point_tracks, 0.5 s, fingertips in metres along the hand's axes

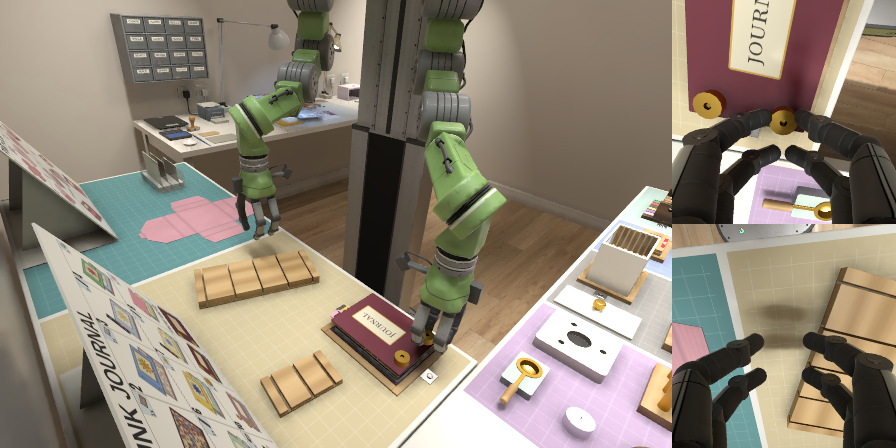R -182 8 868, -5 87 49, 62 41 -67, 34, tips 18 -25 147, 18 25 147, -18 25 146, -18 -25 147. L 169 192 630, -5 87 50, 59 -38 72, 19, tips 19 16 146, 18 -18 146, -18 -10 144, -18 9 144. Base. Camera 518, 5 -87 -49
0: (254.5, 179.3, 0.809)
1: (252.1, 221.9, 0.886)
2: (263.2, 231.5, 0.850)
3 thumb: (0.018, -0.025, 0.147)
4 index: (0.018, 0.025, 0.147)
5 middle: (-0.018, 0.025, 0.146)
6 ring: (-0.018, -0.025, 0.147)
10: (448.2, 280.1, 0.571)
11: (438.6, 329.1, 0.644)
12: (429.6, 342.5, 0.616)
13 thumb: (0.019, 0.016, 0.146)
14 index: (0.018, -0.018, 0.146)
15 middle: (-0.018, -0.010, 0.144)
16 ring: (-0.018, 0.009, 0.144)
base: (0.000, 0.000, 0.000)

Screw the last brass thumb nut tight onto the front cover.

0: (254.4, 179.5, 0.808)
1: (252.1, 222.0, 0.886)
2: (263.2, 231.7, 0.850)
3 thumb: (0.018, -0.026, 0.147)
4 index: (0.018, 0.025, 0.146)
6 ring: (-0.018, -0.024, 0.146)
10: (440.3, 282.8, 0.563)
11: (433.6, 340.5, 0.620)
12: (419.6, 337.5, 0.624)
13 thumb: (0.018, 0.009, 0.144)
14 index: (0.019, -0.010, 0.143)
15 middle: (-0.018, -0.008, 0.143)
16 ring: (-0.018, 0.007, 0.142)
